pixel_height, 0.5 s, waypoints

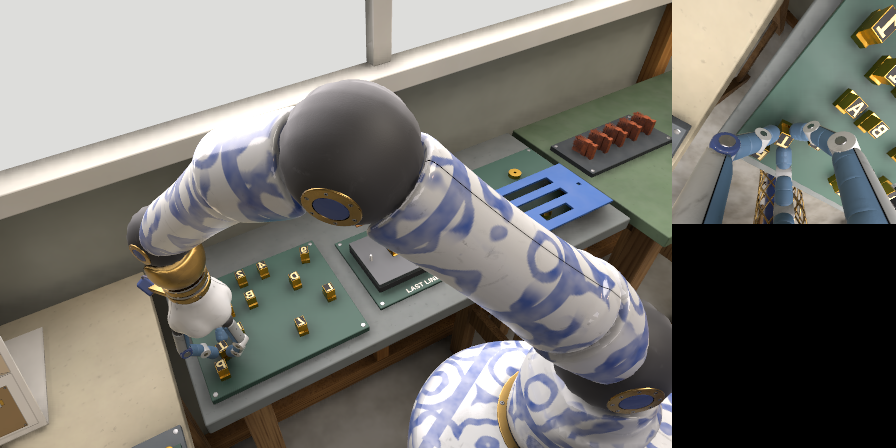R -218 638 403, 4 100 3, 80 -5 60, 16, tips 0 -14 146, 15 7 147, -15 8 146. Base. Camera 665, -4 69 72, 100 6 0

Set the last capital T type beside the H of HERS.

R228324061501482500485t500507497i488494494m511494494 B500500500
